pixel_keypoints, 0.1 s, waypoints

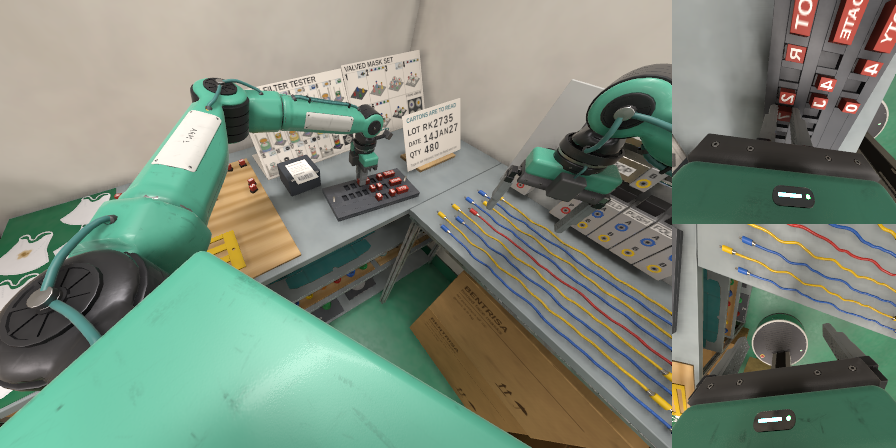R 373 -20 440, 0 63 78, 87 38 -31, 110. L 88 -158 794, 0 63 77, 37 72 -59, 19. Base. Head 29 51. Camera 563, 0 -63 -78

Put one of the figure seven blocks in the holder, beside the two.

R737407501651466501726502501 L527389505525436511522431497 B500500500
